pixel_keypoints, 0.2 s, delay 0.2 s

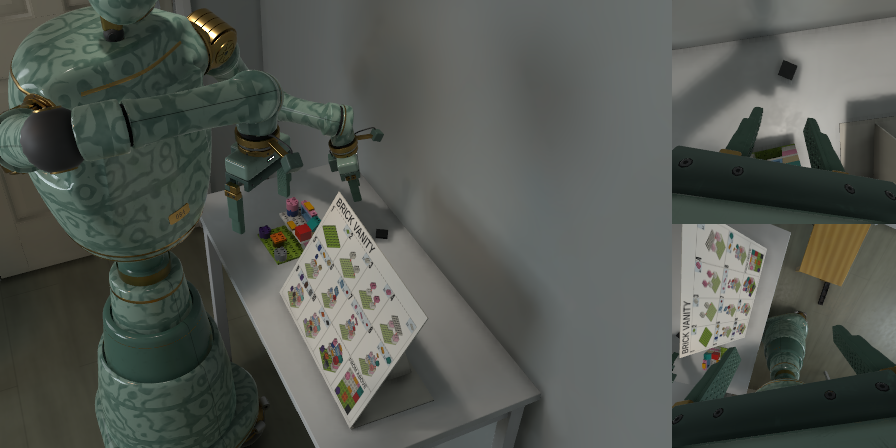R -123 -28 1276, -1 77 63, -56 52 -64, 110. L 50 -86 1916, 23 74 63, 6 64 -77, 50. Base. Camera 1302, 2 -77 -63

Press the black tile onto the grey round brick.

R422383500 L527430533539498530540473529 B500500500
